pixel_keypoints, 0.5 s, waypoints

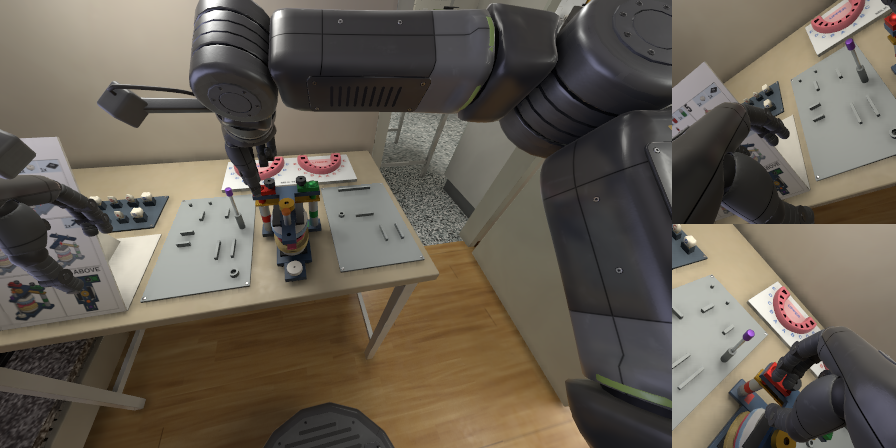R -147 -72 397, -2 68 73, -42 -67 61, 22, tips 15 28 124, 23 65 125, 7 65 126, -10 40 66, -21 39 60. L -312 35 277, -4 69 73, 36 69 -63, 74, tips 15 -2 124, 24 -91 126, 7 -92 125, -10 -40 66, -21 -39 59. Base. Camera 1249, 4 -69 -72

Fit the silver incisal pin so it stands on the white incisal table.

R361328650390431621382415610t500500500i500500500m500500500r500500499l500500500 L143415499233592493261499504t500500500i500500500m500500500r500500500l500500500 B500500500
